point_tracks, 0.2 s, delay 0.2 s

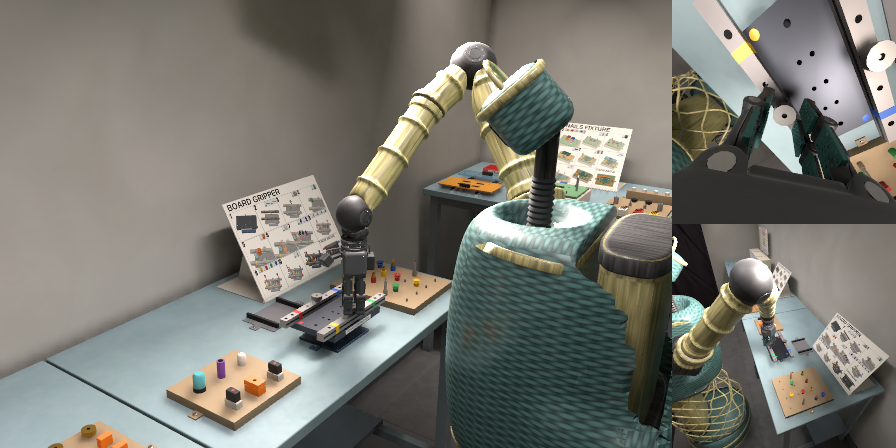R 42 195 1596, 0 95 32, -6 -32 94, 35. Base. Camera 783, 0 -95 -32
0: (352.8, 256.9, 1.557)
1: (353.3, 307.5, 1.569)
2: (351.3, 297.6, 1.622)
base: (0.000, 0.000, 0.000)

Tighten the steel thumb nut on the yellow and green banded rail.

0: (352.7, 257.0, 1.558)
1: (361.6, 305.5, 1.580)
2: (343.2, 299.7, 1.612)
